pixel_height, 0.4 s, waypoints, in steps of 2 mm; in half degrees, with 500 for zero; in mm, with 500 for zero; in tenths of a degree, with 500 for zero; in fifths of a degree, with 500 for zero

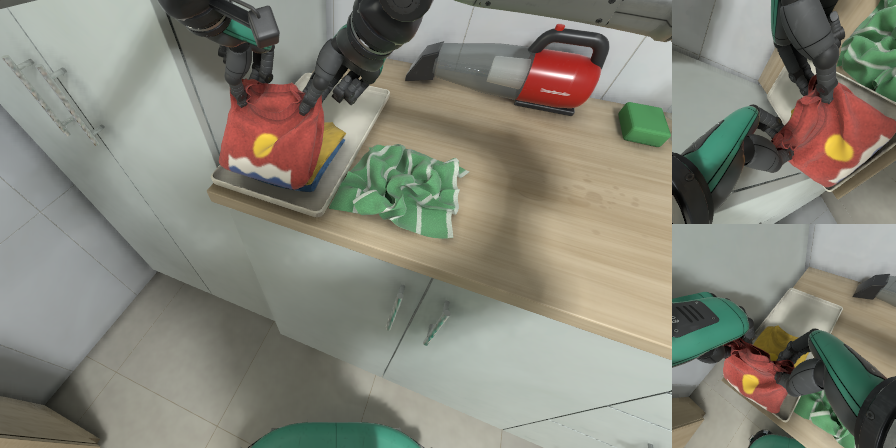R -41 267 418, -59 79 -16, 14 29 95, 3, tips 16 39 123, 23 57 125, 6 58 124, -10 43 56, -22 42 51. L -137 273 450, -27 96 7, -51 -8 -85, 3, tips 16 -39 123, 24 -57 125, 6 -57 125, -10 -43 56, -22 -41 51. Base. Head 0 46. Camera 1292, 0 80 60, 100 0 0

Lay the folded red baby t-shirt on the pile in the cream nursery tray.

R316109500491500501497t502516494i499491497m499493497r500500500l500500500 L257100498493500506497t501484493i498508497m500509496r500500500l501501501
